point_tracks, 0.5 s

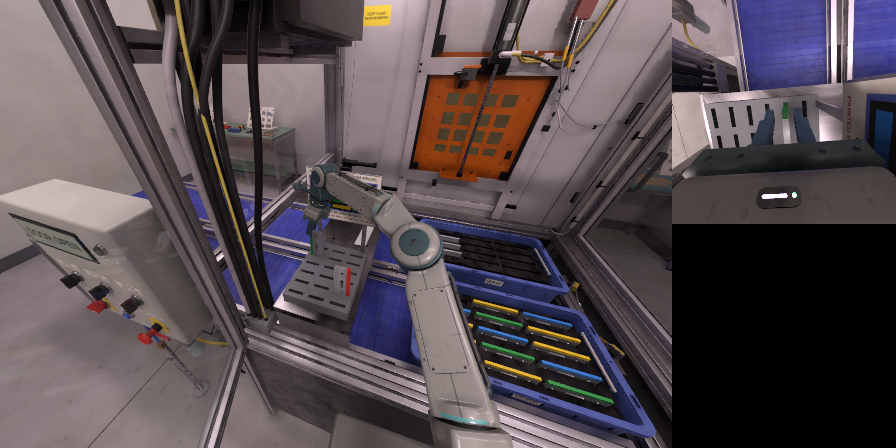R -90 18 815, -26 73 63, 33 -55 77, 27. Base. Head 16 35. Camera 1614, 0 -81 -58
0: (317.3, 202.0, 0.740)
1: (307.6, 231.8, 0.797)
2: (313.0, 224.4, 0.834)
base: (0.000, 0.000, 0.000)
head: (0.280, 0.619)

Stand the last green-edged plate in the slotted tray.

0: (317.6, 208.4, 0.756)
1: (309.6, 235.0, 0.824)
2: (311.9, 231.8, 0.839)
head: (0.279, 0.619)
